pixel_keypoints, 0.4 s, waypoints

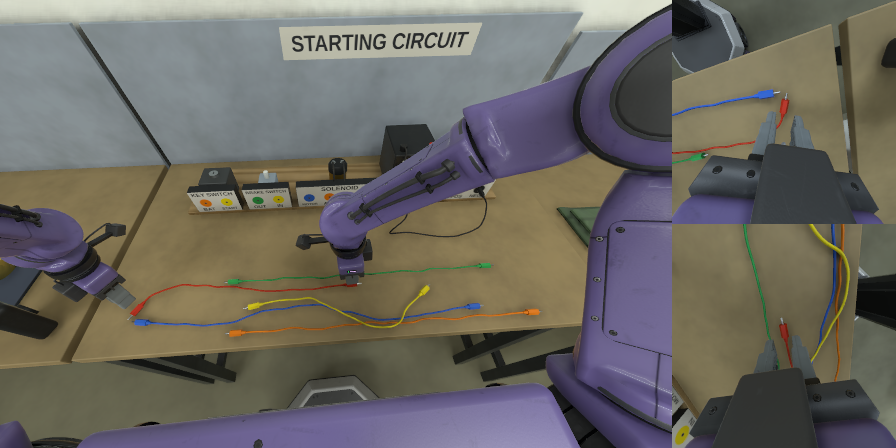R 36 115 581, 10 60 80, 9 79 -60, 24. L -472 162 545, -4 67 74, -91 -32 25, 24. Base. Head -5 53. Camera 1487, 0 -61 -80

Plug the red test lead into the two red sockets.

R510553590512574574514599577 L269583596296616580308626582 B500500500 E500500
